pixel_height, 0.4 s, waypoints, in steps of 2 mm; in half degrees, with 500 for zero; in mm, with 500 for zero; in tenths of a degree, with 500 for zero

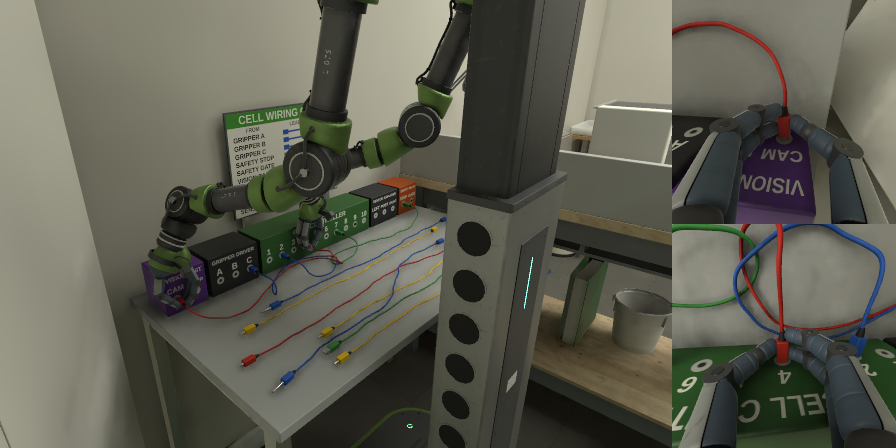R -88 551 1186, -10 99 -5, -62 -10 -78, 6, tips 0 -14 144, 12 9 146, -12 9 146. L -374 551 888, 5 99 11, -76 11 -64, 7, tips 0 13 145, 12 -10 146, -12 -11 146. Base. Camera 1397, -1 38 93, 100 2 0

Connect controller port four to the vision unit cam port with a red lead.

R306243424500500500494t500516493i500487494m500487494 L178297424500500500493t500487494i500511496m500510496 B499500500
